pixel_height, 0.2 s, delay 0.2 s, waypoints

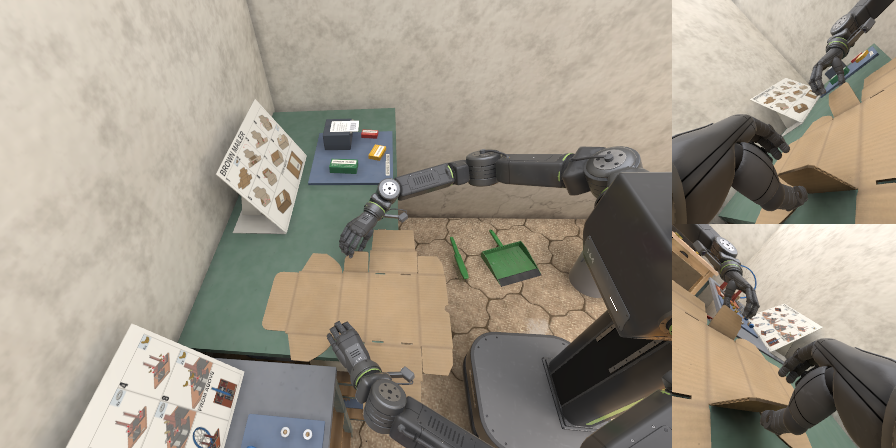R -21 780 574, -37 82 -43, -53 -57 -63, 42, tips 13 12 105, 17 67 105, 3 67 105, -11 68 103, -23 69 92. L -50 778 317, -26 82 50, 38 57 -73, 42, tips 13 -12 104, 18 -67 105, 3 -67 105, -11 -67 102, -23 -68 92. Base. Camera 844, -7 75 66, 100 10 0

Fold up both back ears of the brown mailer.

R354266066507509494492t500501500i500495500m500494500r500492500l500495500 L349319067491492494489t500494500i500507500m500505500r500507500l500505500 B500500500
